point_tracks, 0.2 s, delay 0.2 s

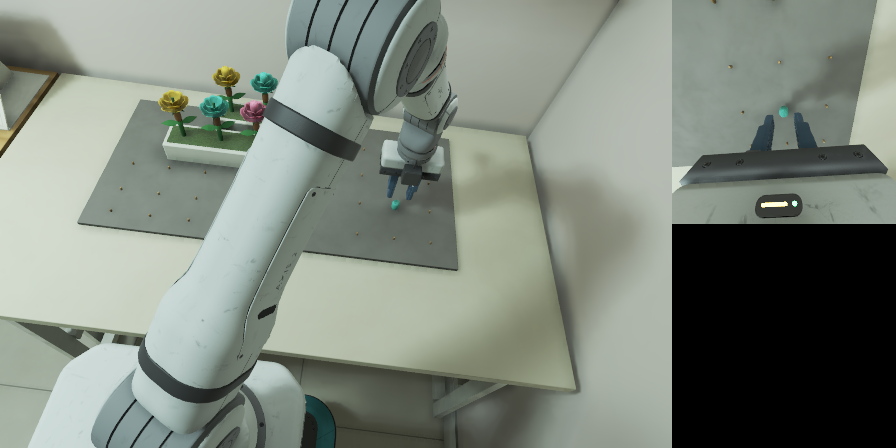R 131 -66 855, -9 54 84, 99 12 2, 29. Base. Camera 738, 8 -54 -84
0: (413.4, 150.8, 0.754)
1: (387.4, 189.4, 0.854)
2: (410.9, 192.3, 0.855)
base: (0.000, 0.000, 0.000)

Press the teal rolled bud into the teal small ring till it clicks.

0: (411.5, 155.0, 0.762)
1: (386.2, 192.7, 0.862)
2: (409.4, 195.6, 0.863)
